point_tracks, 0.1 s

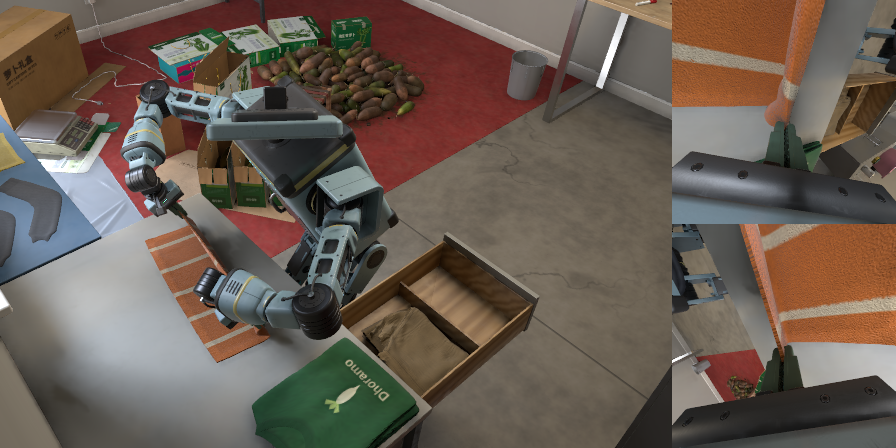R -500 -34 1954, 39 48 78, -75 66 -4, 3. L -208 266 1624, 47 55 69, 75 -67 2, 3. Base. Camera 1558, 2 -74 -68
0: (158.4, 193.3, 1.860)
1: (183.8, 210.3, 1.955)
2: (178.5, 214.9, 1.954)
10: (231.8, 301.2, 1.541)
11: (261.3, 318.8, 1.624)
12: (254.8, 324.5, 1.623)
base: (0.000, 0.000, 0.000)

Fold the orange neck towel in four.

0: (152.3, 196.6, 1.854)
1: (178.1, 213.3, 1.949)
2: (173.3, 217.6, 1.948)
10: (225.3, 306.2, 1.535)
11: (254.7, 323.4, 1.619)
12: (249.1, 328.4, 1.619)
